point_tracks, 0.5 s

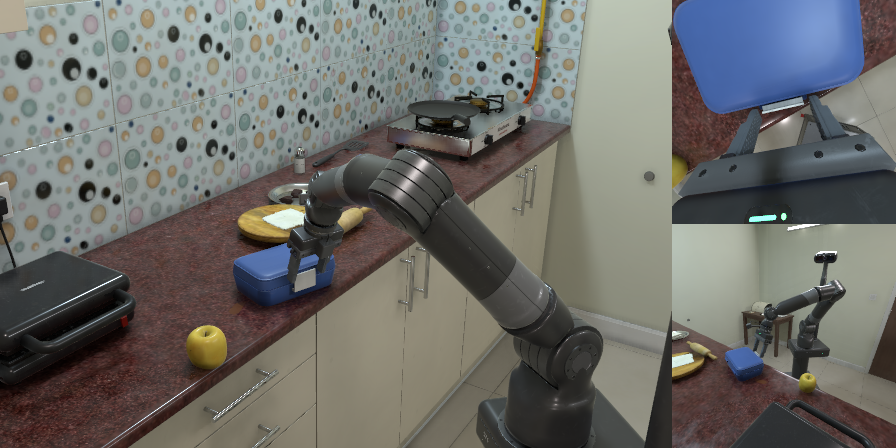R -63 103 1643, -22 77 60, 78 -23 58, 69. Camera 795, 1 -92 -38
0: (317.2, 228.3, 1.570)
1: (289.1, 276.0, 1.617)
2: (322.2, 264.9, 1.669)

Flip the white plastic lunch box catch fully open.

0: (317.3, 228.4, 1.570)
1: (292.2, 275.0, 1.622)
2: (319.3, 265.9, 1.664)
